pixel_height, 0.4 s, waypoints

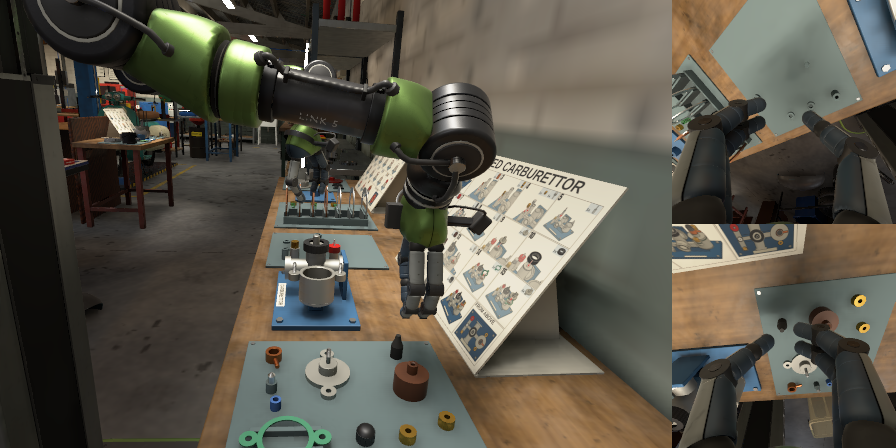R 115 241 473, 0 100 0, 8 0 -100, 21, tips 0 -19 145, 12 19 146, -12 19 146. L -50 186 878, 14 97 19, -56 24 -79, 40, tips 0 29 146, 12 -28 146, -12 -28 146. Base. Camera 331, 2 28 96, 100 -6 0

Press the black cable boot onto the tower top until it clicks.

R399320056500500500504t500498501i500502500m500502500 L308190145500500500501t500500500i500500500m500500500 B500500500
